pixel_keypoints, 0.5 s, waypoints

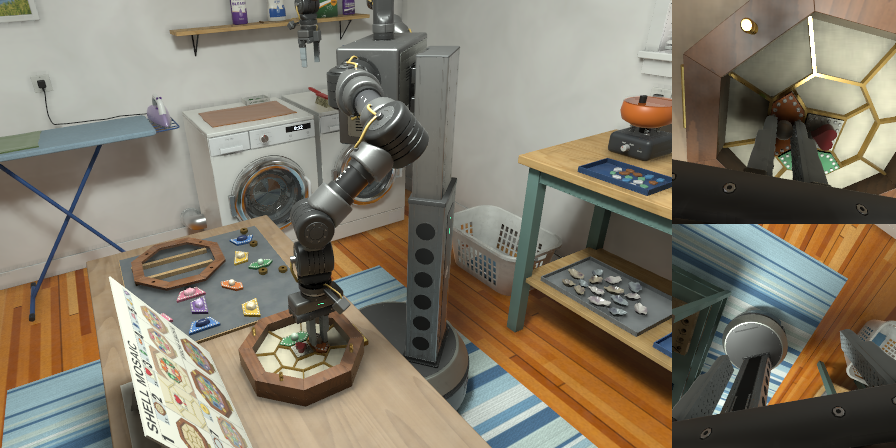R -99 -639 1924, 5 89 46, 37 -44 82, 110. L -39 251 1085, 3 89 46, -88 23 -40, 16. Base. Camera 763, -5 -89 -46

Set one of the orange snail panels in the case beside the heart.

R472208500 L479602501471675499492664504 B500500500
